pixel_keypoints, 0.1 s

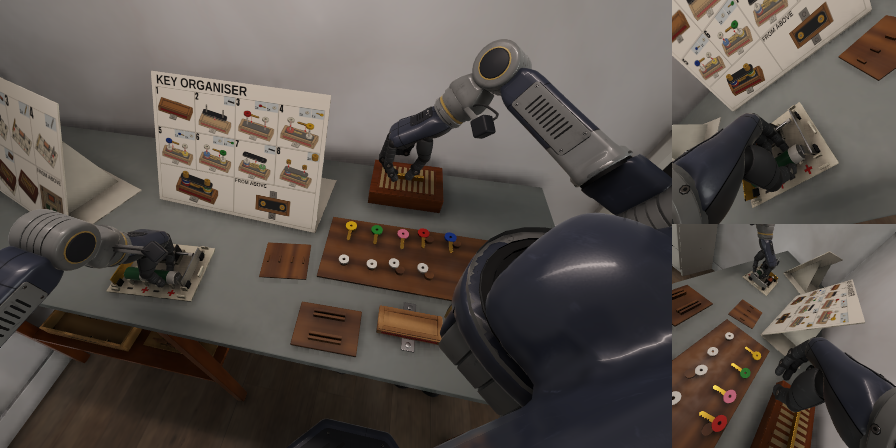R 133 -101 618, 0 65 76, -99 -12 10, 13, tips 15 33 124, 23 61 125, 6 61 125, -10 40 66, -22 39 60. L -345 100 616, -5 74 67, -9 66 -75, 10, tips 15 -28 124, 16 -62 125, 6 -45 62, -10 -43 56, -22 -42 51. Base. Head -34 50. Camera 565, 0 -65 -76

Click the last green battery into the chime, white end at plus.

R576344499t500500500m500501500r500500500l500500500 L307507495326577502331566490t504465485i505530485m500501501r500501501l500500500 B500500500 E501500
